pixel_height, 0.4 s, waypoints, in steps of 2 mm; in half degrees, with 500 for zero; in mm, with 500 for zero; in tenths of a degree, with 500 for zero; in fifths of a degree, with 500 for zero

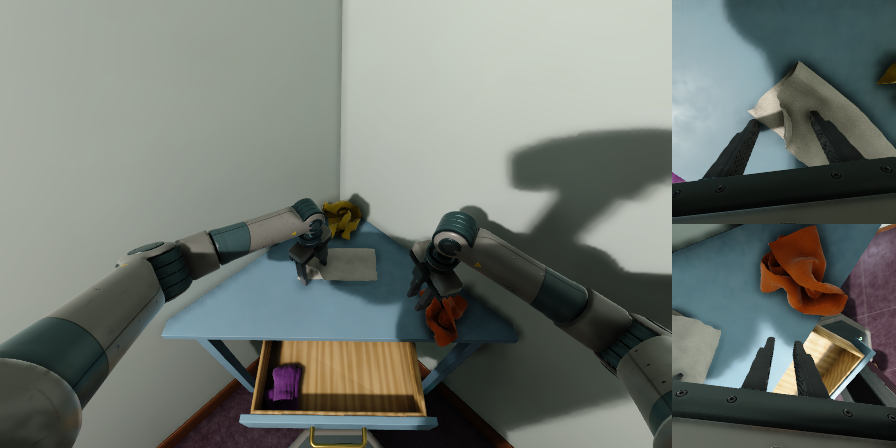R 206 685 341, -8 100 -3, 32 0 -95, 29. L -70 783 487, 0 100 0, 62 0 79, 80. Base. Head 0 49. Camera 1596, 0 75 66, 100 0 0

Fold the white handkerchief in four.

L313268414500500500501 B500500500
